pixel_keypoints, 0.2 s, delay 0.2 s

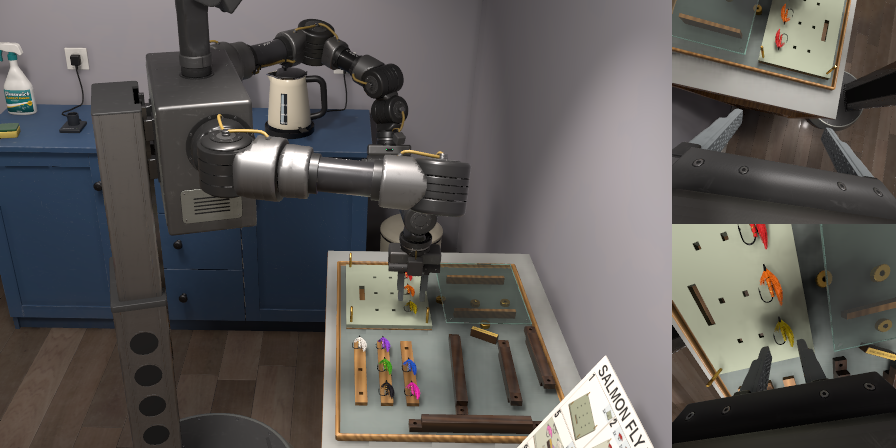R 168 157 1704, -2 87 48, 100 3 -2, 36. L 135 -83 1972, -1 100 4, -100 -1 0, 110. Base. Camera 1850, 1 -88 -48

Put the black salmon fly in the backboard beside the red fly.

R571556460554626461580627461 L552381500 B500500500
